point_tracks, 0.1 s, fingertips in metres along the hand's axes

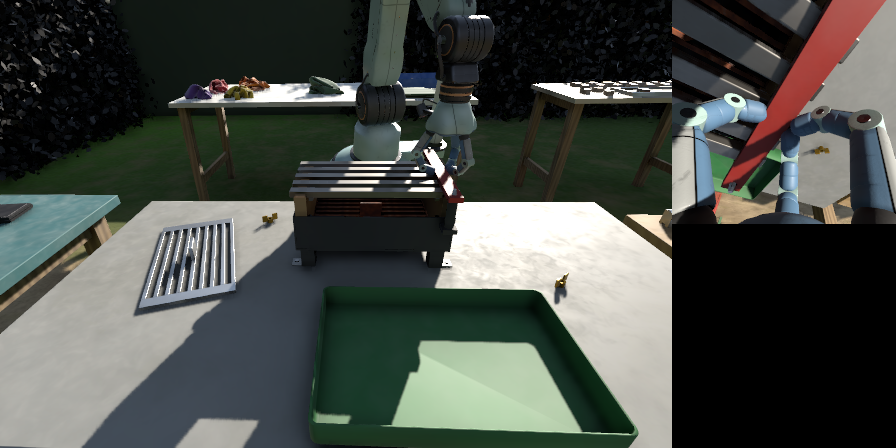R 228 -107 728, 2 86 51, 100 1 -5, 19, tips 0 -26 133, 8 11 129, -8 11 129. Base. Camera 451, -2 -87 -50
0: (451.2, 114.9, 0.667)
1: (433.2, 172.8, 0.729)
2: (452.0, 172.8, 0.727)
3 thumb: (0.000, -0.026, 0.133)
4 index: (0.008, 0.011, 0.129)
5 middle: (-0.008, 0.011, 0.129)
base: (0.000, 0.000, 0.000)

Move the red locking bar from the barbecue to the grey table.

0: (452.1, 110.6, 0.664)
1: (437.6, 169.0, 0.726)
2: (449.2, 169.0, 0.724)
3 thumb: (0.000, -0.005, 0.118)
4 index: (0.007, -0.006, 0.122)
5 middle: (-0.007, -0.007, 0.122)
